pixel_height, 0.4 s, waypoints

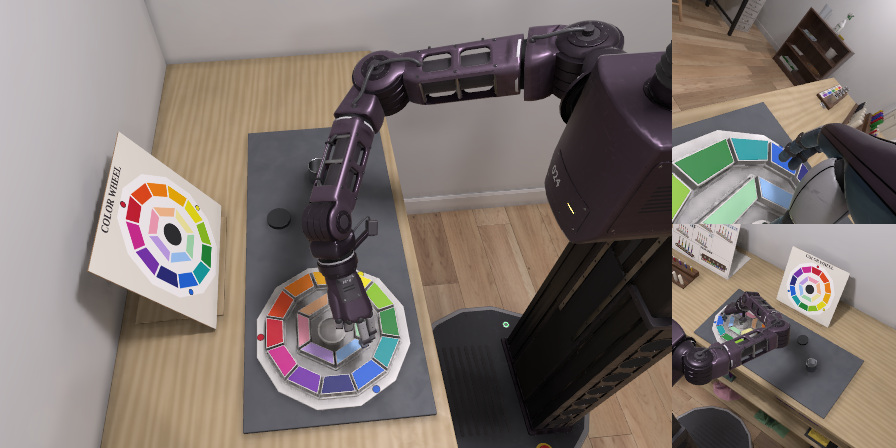R 24 811 382, 0 100 -1, 38 0 -92, 63, tips 13 2 105, 20 77 105, 5 78 105, -9 34 52, -18 33 48. Base. Camera 893, -1 81 59, 100 2 0

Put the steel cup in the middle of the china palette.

R337242081501551500501t500499500i500500500m500500500r500500503l501500502 B500500500
